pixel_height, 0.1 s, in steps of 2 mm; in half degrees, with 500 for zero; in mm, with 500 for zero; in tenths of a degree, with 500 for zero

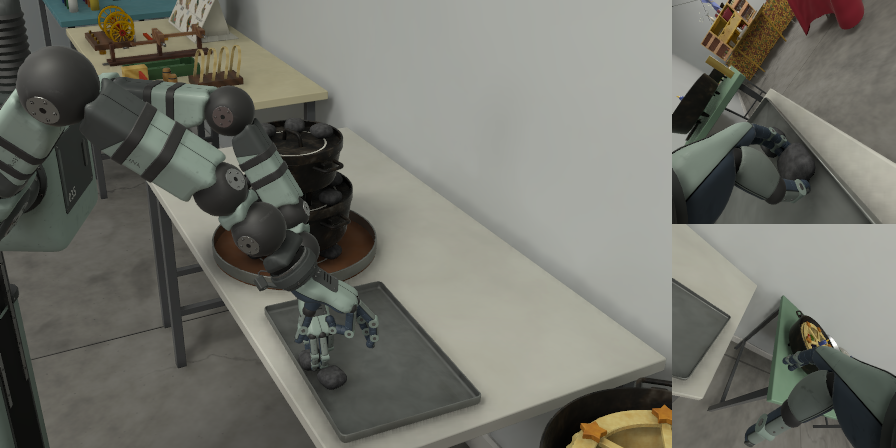R -1 651 909, 0 100 0, 100 0 -2, 81, tips 12 -10 103, 20 89 105, 5 89 105, -9 34 56. L -42 910 1208, 1 100 0, -35 0 94, 41, tips 13 -12 105, 20 -66 106, 5 -65 105, -8 -34 55. Base. Camera 1675, 0 46 89, 100 0 0

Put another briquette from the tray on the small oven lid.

R334336512500500500499t500500500i500501500m500500500r500500499 L312356382500500500483t501478495i499512498m500511497r500500497 B500500500
